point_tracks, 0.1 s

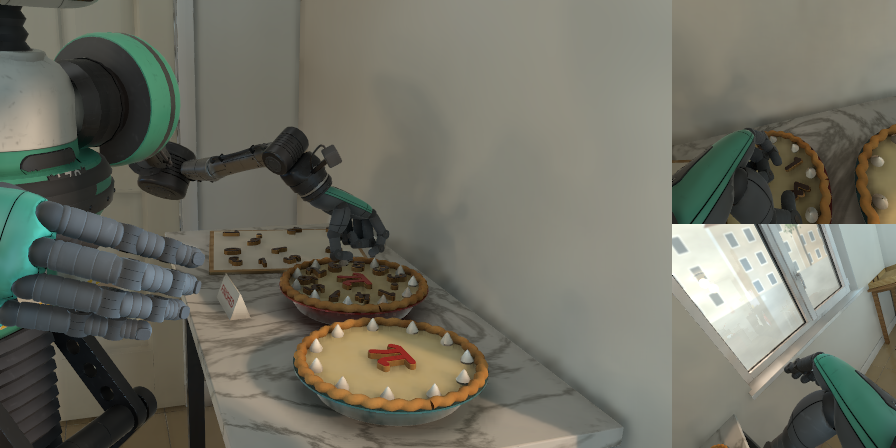R -139 18 467, 62 21 75, 75 13 -65, 96, tips 15 -12 123, 21 106 124, 4 106 125, -13 107 122, -28 104 102. L 41 62 1149, 14 99 0, -82 12 -55, 20, tips 17 -23 106, 17 -72 108, 6 -44 74, -10 -40 66, -22 -39 60. Base. Camera 473, 3 -96 -27
0: (-56.0, 209.1, 0.377)
1: (85.9, 237.5, 0.505)
2: (181.5, 264.5, 0.429)
3: (0.015, -0.012, 0.123)
4: (0.021, 0.106, 0.124)
5: (0.004, 0.106, 0.125)
6: (-0.013, 0.107, 0.122)
7: (-0.028, 0.104, 0.102)
10: (349.5, 189.0, 1.149)
11: (349.9, 262.2, 1.138)
12: (369.2, 258.7, 1.160)
13: (0.017, -0.023, 0.106)
14: (0.017, -0.072, 0.108)
15: (0.006, -0.044, 0.074)
16: (-0.010, -0.040, 0.066)
17: (-0.022, -0.039, 0.060)
base: (0.000, 0.000, 0.000)

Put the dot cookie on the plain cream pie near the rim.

0: (-55.4, 208.8, 0.377)
1: (86.2, 237.4, 0.506)
2: (181.6, 264.3, 0.430)
10: (337.9, 180.3, 1.213)
11: (339.0, 249.5, 1.206)
12: (355.7, 246.2, 1.228)
14: (0.017, -0.069, 0.108)
15: (0.006, -0.044, 0.073)
17: (-0.021, -0.039, 0.060)
